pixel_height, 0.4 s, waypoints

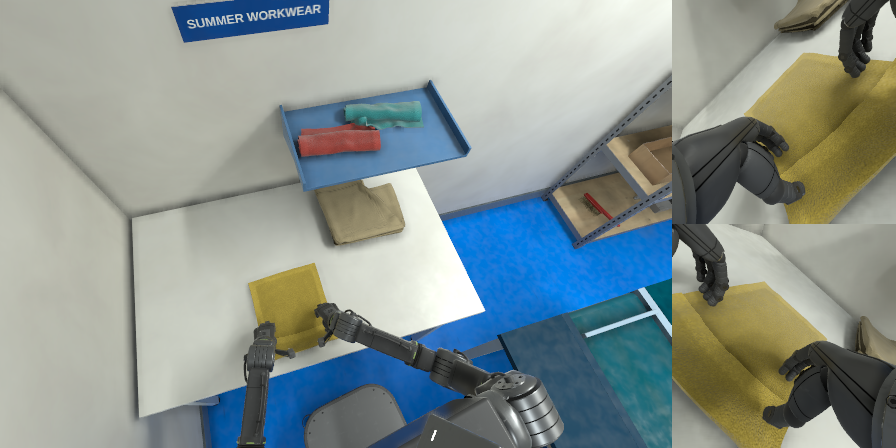R 22 1183 253, -6 99 -15, -47 10 88, 43, tips 12 11 105, 18 67 106, 4 67 105, -11 67 103, -23 69 92. L -138 1182 197, 7 99 -9, 19 -10 -98, 43, tips 13 -12 104, 17 -67 105, 4 -67 105, -11 -67 102, -24 -69 92. Base. Camera 1214, 5 88 47, 100 -6 0

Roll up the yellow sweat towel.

R326332042504501499499t500500500i500500500m500500500r500500500l500500500 L274350043503498501499t500500500i500500500m500500500r500500500l500501500 B500500500
